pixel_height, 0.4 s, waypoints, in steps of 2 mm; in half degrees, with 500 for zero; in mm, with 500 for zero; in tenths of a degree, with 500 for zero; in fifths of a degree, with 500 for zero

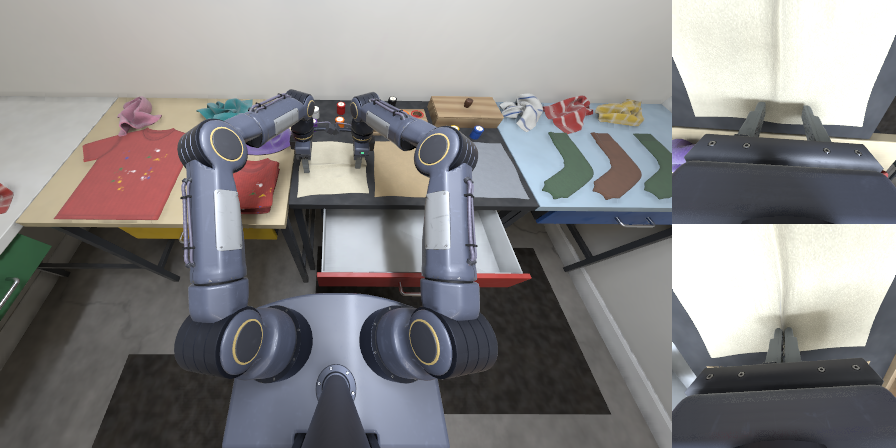R 88 613 608, 0 100 0, 1 0 100, 2. L -99 601 599, 0 100 1, -1 1 -100, 53. Base. Head 0 60. Camera 1426, 1 87 50, 100 -1 0

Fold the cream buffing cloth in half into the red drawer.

R357163406501499499503 L307165407499499500500 B500499500
